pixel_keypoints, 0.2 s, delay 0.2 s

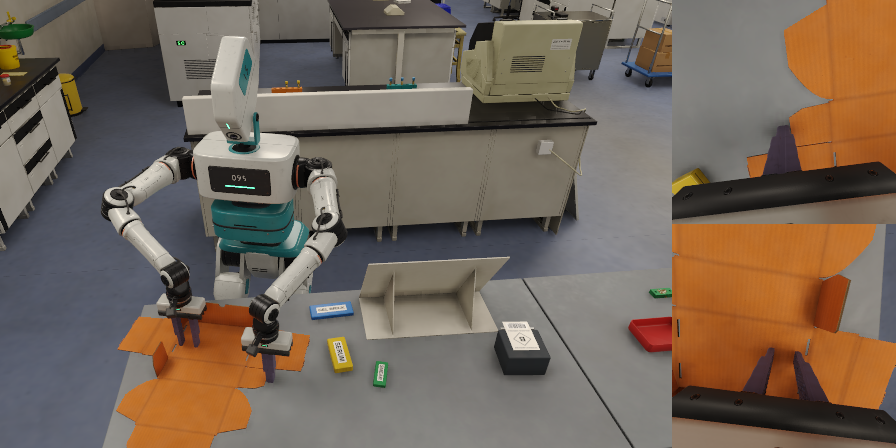R -446 356 1542, -1 84 55, -99 -8 11, 36. L -185 432 1434, -1 83 55, -99 -9 12, 0. Base. Camera 1164, 1 -83 -55

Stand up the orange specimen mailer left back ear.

R348633504363677504346674504 L427676494427720494433721494 B500500500
